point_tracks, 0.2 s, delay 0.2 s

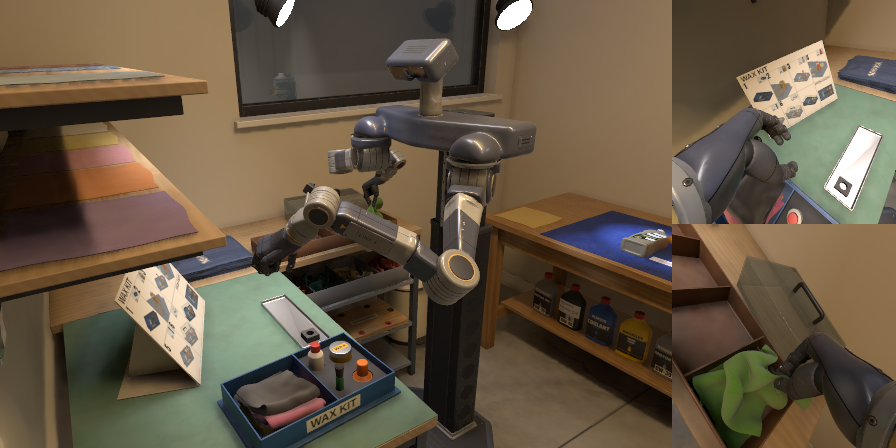R 154 -90 2090, 3 93 35, -84 -17 52, 0, tips 13 35 125, 19 49 125, 6 49 127, -10 43 56, -22 42 51. L -137 103 1116, 2 70 72, 100 -3 0, 34, tips 15 -22 124, 24 -71 125, 6 -71 125, -9 -40 66, -21 -39 60. Base. Camera 1576, -3 -94 -35
0: (369.6, 176.4, 2.047)
1: (371.8, 203.0, 2.085)
2: (367.9, 202.3, 2.095)
3: (0.013, 0.035, 0.125)
4: (0.019, 0.049, 0.125)
5: (0.006, 0.049, 0.127)
6: (-0.010, 0.043, 0.056)
7: (-0.022, 0.042, 0.051)
10: (270.8, 232.0, 1.030)
11: (288.4, 266.4, 1.116)
12: (265.4, 267.1, 1.116)
13: (0.015, -0.022, 0.124)
14: (0.024, -0.071, 0.125)
15: (0.006, -0.071, 0.125)
16: (-0.009, -0.040, 0.066)
17: (-0.021, -0.039, 0.060)
base: (0.000, 0.000, 0.000)

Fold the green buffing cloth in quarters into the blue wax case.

0: (369.7, 175.7, 2.046)
1: (371.8, 202.4, 2.083)
2: (367.9, 201.7, 2.093)
3: (0.018, 0.064, 0.114)
4: (0.020, 0.035, 0.119)
5: (0.005, 0.035, 0.119)
7: (-0.021, 0.042, 0.051)
10: (270.7, 231.1, 1.029)
11: (288.2, 265.6, 1.115)
12: (265.3, 266.3, 1.115)
16: (-0.010, -0.040, 0.065)
